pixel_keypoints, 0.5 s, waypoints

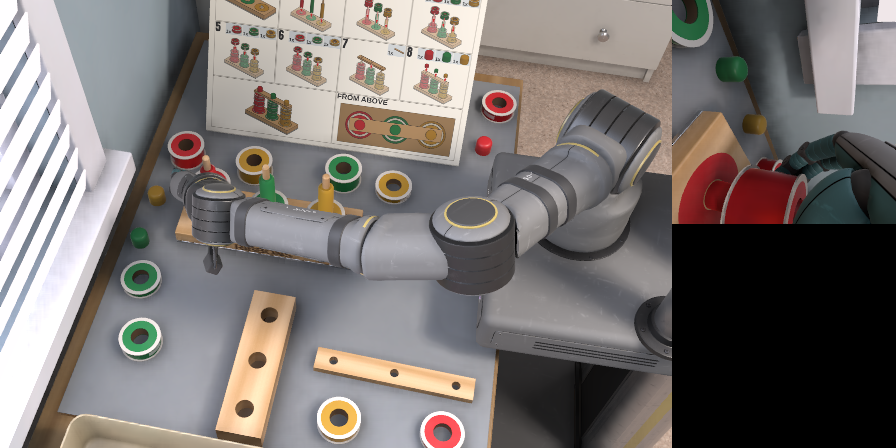R -183 -48 1233, 30 -3 95, -87 -41 26, 51, tips 12 7 105, 20 72 106, 5 71 106. Base. Camera 1848, 2 -56 -83

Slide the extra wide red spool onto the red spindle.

R338468522393479522362456519t500514499i500494500m500493499 B500500500
